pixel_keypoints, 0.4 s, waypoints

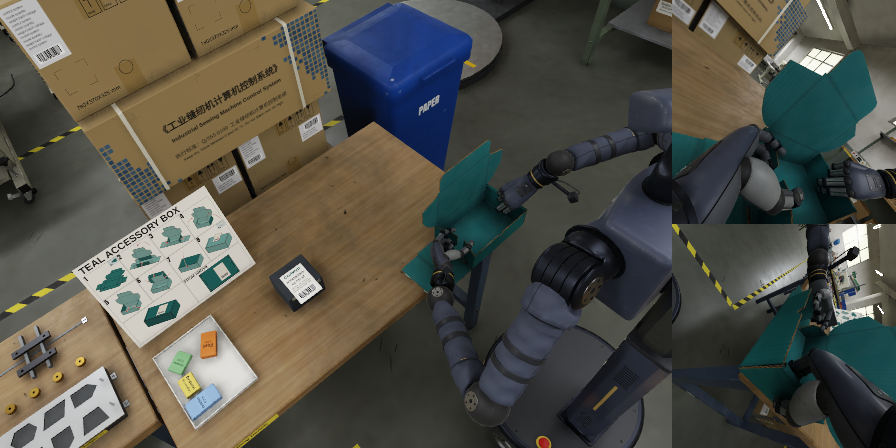R 528 -54 1487, -13 24 96, -79 56 -24, 6, tips 14 35 124, 23 56 124, 6 55 124, -10 44 55, -22 42 51. L 367 40 1393, 78 -48 39, 62 57 -54, 34, tips 18 -13 125, 16 -81 126, 7 -44 73, -9 -40 65, -21 -40 58. Base. Camera 2047, -14 -60 -79

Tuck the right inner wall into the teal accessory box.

R687454499670470498667475499t502513496i500499499m499493496r500500501l501500500 L594551501631529500615510503t496500500i500499500m500500499r500499499l500500498
